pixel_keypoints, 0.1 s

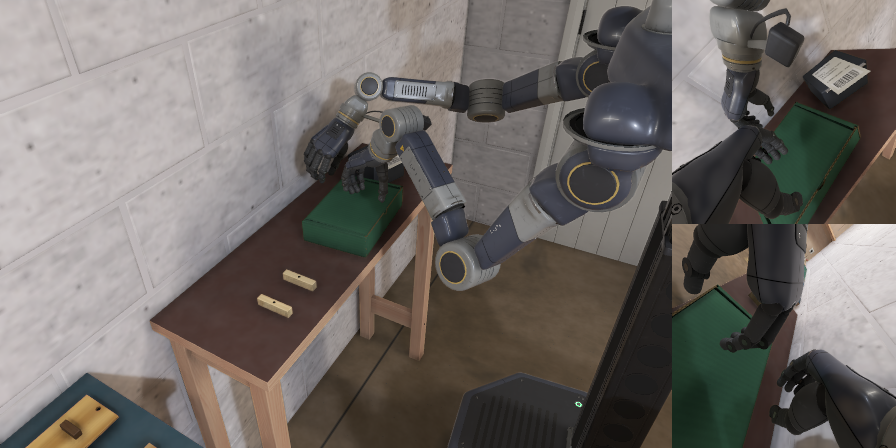R -25 -127 1304, -22 71 68, -61 44 -66, 27, tips 15 25 125, 21 67 126, 4 67 126, -12 68 122, -28 70 109. L 82 -78 1218, 7 83 56, 65 38 -65, 57, tips 15 -11 125, 21 -83 125, 4 -83 125, -12 -83 122, -28 -85 109. Base. Camera 767, -4 -81 -58

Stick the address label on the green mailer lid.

R511353504506410498495416503t500502500i500499500m500499500r500499500l500499500 L528380485540458487520442486t500499500i500501500m500500500r500501500l500500500 B500500500
